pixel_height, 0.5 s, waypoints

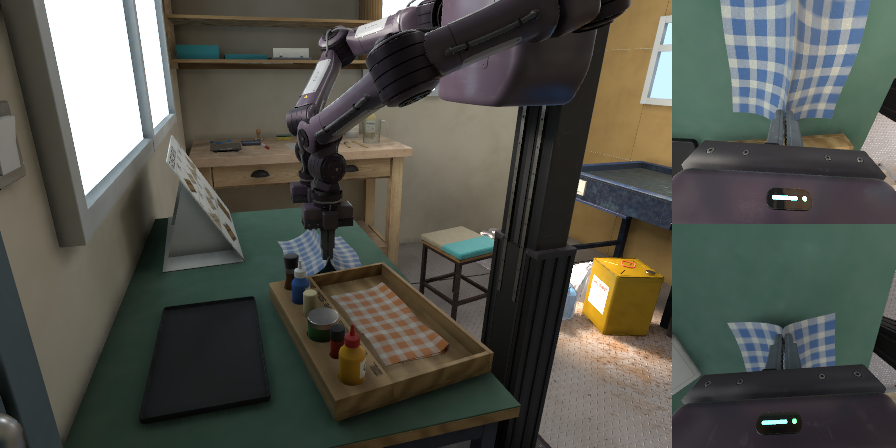R -65 409 1102, 0 100 0, 97 0 22, 2. L -20 409 910, 0 100 0, 98 0 22, 2. Base. Camera 460, 0 35 94, 100 0 0

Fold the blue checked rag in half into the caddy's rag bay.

R310190151500501499498 L326214151500501499498
